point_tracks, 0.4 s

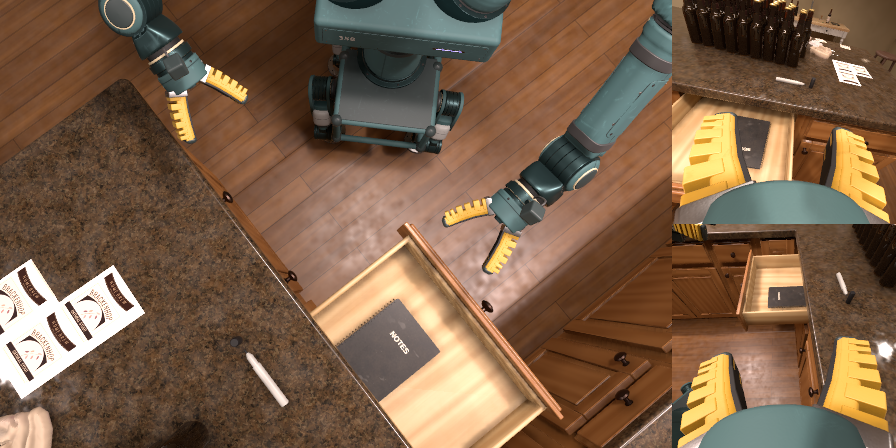R -191 -168 860, 52 73 45, -74 64 -19, 73. L 211 33 870, -73 65 22, -65 -76 6, 70. Camera 1972, 0 -11 -99
0: (165.2, 51.3, 0.806)
1: (237.7, 99.7, 0.868)
2: (191.4, 135.3, 0.851)
10: (527.3, 194.2, 0.844)
11: (448.2, 222.1, 0.872)
12: (485.5, 264.7, 0.867)

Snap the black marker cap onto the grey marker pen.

0: (168.3, 91.7, 0.810)
1: (235.3, 141.7, 0.876)
2: (190.1, 171.7, 0.863)
10: (466.9, 214.0, 0.860)
11: (394.8, 246.6, 0.890)
12: (429.5, 282.5, 0.885)
